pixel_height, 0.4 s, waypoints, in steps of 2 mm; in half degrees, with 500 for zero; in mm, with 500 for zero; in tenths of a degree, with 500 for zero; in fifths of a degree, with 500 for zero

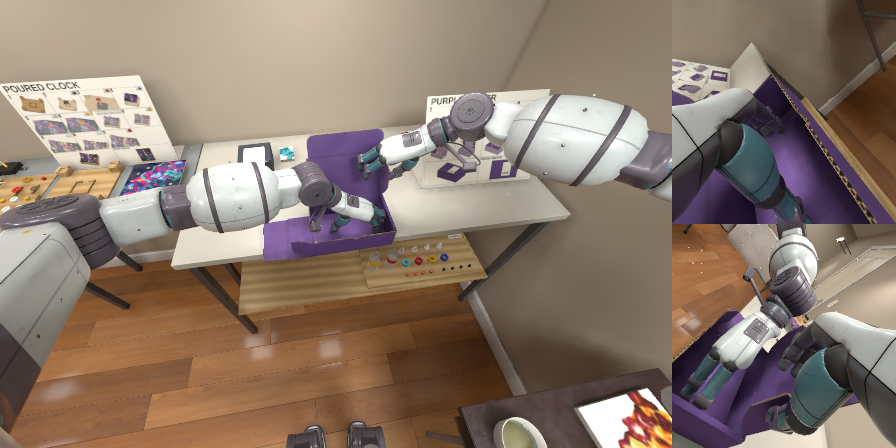R 118 473 533, -30 91 30, -95 -25 -18, 55, tips 21 18 153, 30 93 155, 6 94 154. L 62 640 474, 2 98 20, -100 4 -8, 119, tips 21 14 152, 29 -121 156, 6 -130 155. Base. Head -4 53. Camera 1511, 0 80 61, 100 0 0

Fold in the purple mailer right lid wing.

R369172518492486494494t500503500i500496500m499497500 L354229430500500504486t501498500i502505501m500500500 B500500500
